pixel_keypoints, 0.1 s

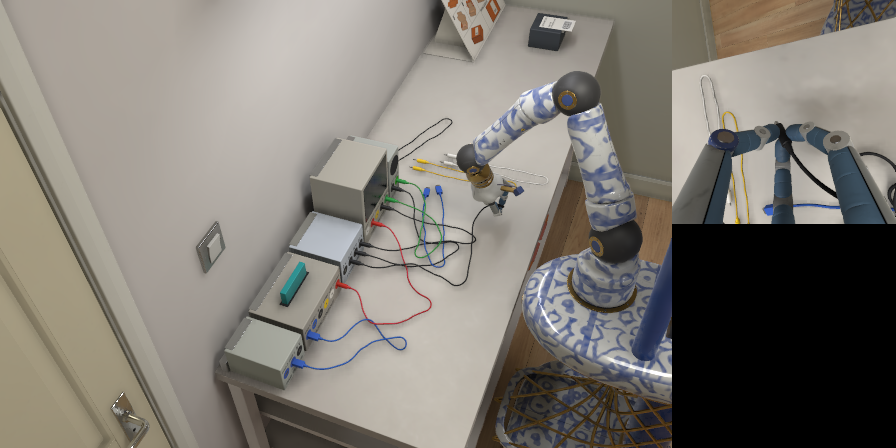R 444 -51 1977, 44 44 79, -75 66 5, 8, tips 0 -14 144, 10 5 144, -9 4 144. Base. Camera 2287, -8 -70 -71

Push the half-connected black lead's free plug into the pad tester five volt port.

R641446477653469482649477481t500508496i484492490m516493490 B500500500
